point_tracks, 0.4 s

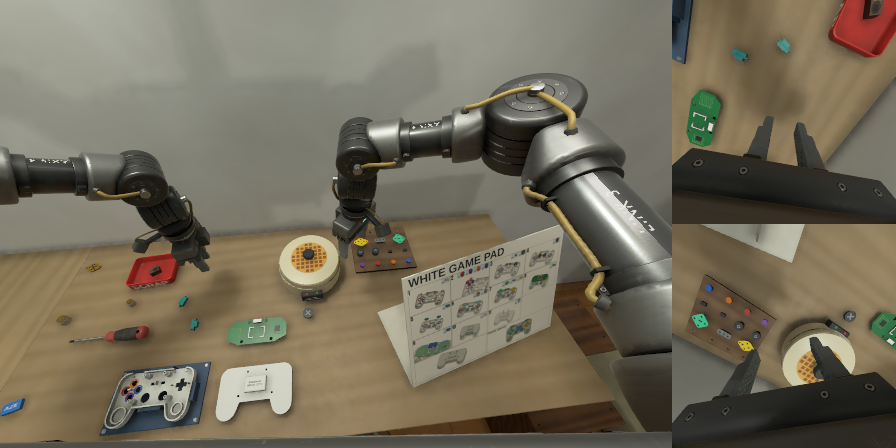R 45 50 656, 1 65 76, -61 61 -51, 70. L -354 101 681, 2 65 76, -31 -72 63, 30. Base. Camera 708, -1 -66 -75
0: (354.1, 210.5, 0.565)
1: (361.8, 231.5, 0.679)
2: (341.9, 253.9, 0.633)
10: (182.1, 232.8, 0.590)
11: (203.5, 253.2, 0.697)
12: (203.1, 268.3, 0.666)
base: (0.000, 0.000, 0.000)

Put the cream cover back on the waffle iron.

0: (355.3, 210.4, 0.567)
1: (362.7, 231.4, 0.681)
2: (342.9, 253.7, 0.635)
10: (183.3, 232.3, 0.591)
11: (204.4, 252.9, 0.697)
12: (204.1, 267.9, 0.666)
base: (0.000, 0.000, -0.002)
